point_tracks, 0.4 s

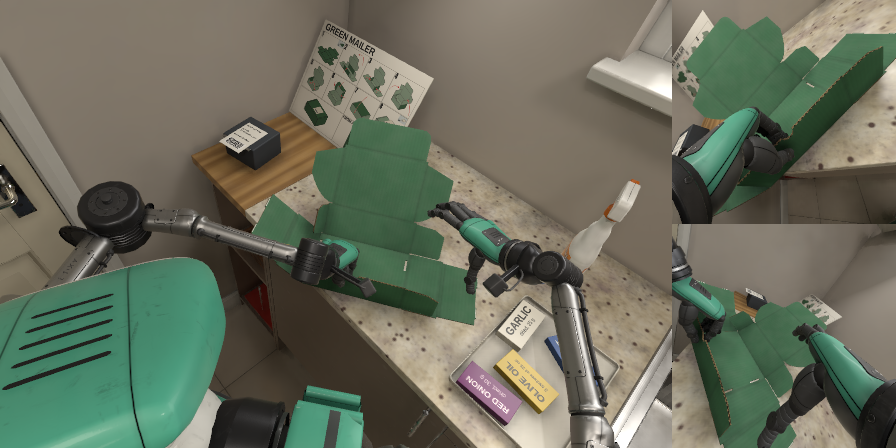R 222 56 813, -34 37 87, -37 -90 24, 96, tips 15 -36 107, 21 130 107, 4 130 108, -12 131 104, -30 124 85. L 14 120 883, -4 62 78, -50 67 -56, 0, tips 17 -39 124, 21 -52 125, 6 -49 124, -12 -45 121, -28 -49 109. Base. Camera 1708, 5 -65 -76
0: (486.5, 229.9, 0.709)
1: (459.7, 278.3, 0.799)
2: (434.2, 225.0, 0.827)
3: (0.015, -0.036, 0.107)
4: (0.021, 0.130, 0.107)
5: (0.004, 0.130, 0.108)
6: (-0.012, 0.131, 0.104)
7: (-0.030, 0.124, 0.085)
10: (344.4, 246.1, 0.789)
11: (339.1, 281.8, 0.877)
12: (343.6, 274.9, 0.888)
13: (0.017, -0.039, 0.124)
14: (0.021, -0.052, 0.125)
15: (0.006, -0.049, 0.124)
16: (-0.012, -0.045, 0.121)
17: (-0.028, -0.049, 0.109)
base: (0.000, 0.000, 0.000)

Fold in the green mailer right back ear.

0: (491.1, 219.7, 0.740)
1: (457.3, 274.3, 0.808)
2: (439.0, 222.5, 0.857)
3: (0.015, -0.036, 0.106)
5: (0.004, 0.131, 0.108)
7: (-0.031, 0.125, 0.084)
10: (344.8, 248.9, 0.798)
11: (339.0, 284.3, 0.885)
12: (343.5, 277.6, 0.896)
13: (0.019, -0.071, 0.108)
14: (0.019, -0.034, 0.117)
15: (0.005, -0.041, 0.120)
16: (-0.012, -0.043, 0.120)
base: (0.000, 0.000, 0.001)
